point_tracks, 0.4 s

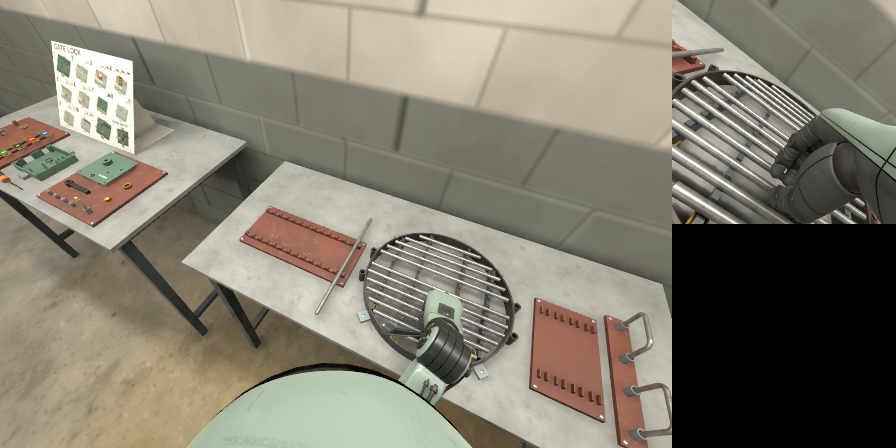R 233 246 737, 7 56 83, 46 -75 47, 8, tips 19 43 149, 31 71 150, 9 71 149, -14 52 67. Head -3 49. Camera 774, 0 -66 -75
0: (437.0, 304.1, 0.638)
1: (424.6, 324.5, 0.730)
2: (428.1, 314.4, 0.743)
3: (0.019, 0.043, 0.149)
4: (0.031, 0.071, 0.150)
5: (0.009, 0.071, 0.149)
6: (-0.014, 0.052, 0.067)
head: (-0.056, 0.849)

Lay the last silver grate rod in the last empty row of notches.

0: (425.8, 283.7, 0.634)
1: (414.9, 309.2, 0.723)
2: (417.2, 296.6, 0.741)
3: (0.019, 0.039, 0.149)
4: (0.031, 0.073, 0.150)
5: (0.008, 0.073, 0.149)
6: (-0.013, 0.050, 0.076)
